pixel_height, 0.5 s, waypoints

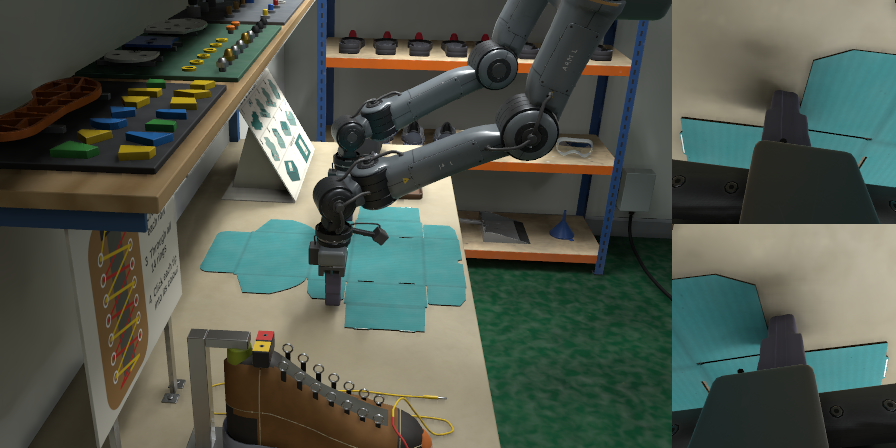R 36 727 1657, 0 100 0, 8 0 100, 0. L 4 727 1256, 0 100 0, 8 0 100, 0. Base. Camera 739, 1 41 91, 100 -1 0

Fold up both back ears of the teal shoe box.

R343214011500500500501 L328298010500500500501 B500500500
